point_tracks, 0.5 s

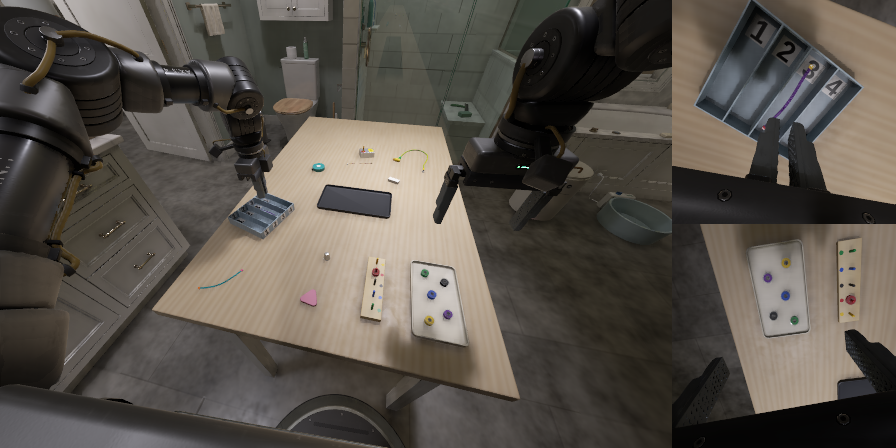R 228 -10 360, 0 71 71, -99 -9 9, 110. L -216 -95 657, 0 71 71, 13 -70 70, 10. Camera 487, 0 -71 -71
0: (520.9, 146.1, 0.275)
1: (520.1, 220.7, 0.354)
2: (435.1, 213.4, 0.366)
10: (250.3, 152.5, 0.572)
11: (263.1, 187.6, 0.667)
12: (259.3, 193.8, 0.646)

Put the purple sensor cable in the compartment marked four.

0: (521.2, 146.2, 0.274)
1: (520.4, 220.9, 0.353)
2: (435.3, 213.5, 0.365)
10: (253.1, 162.8, 0.594)
11: (266.8, 195.5, 0.689)
12: (259.9, 201.0, 0.670)
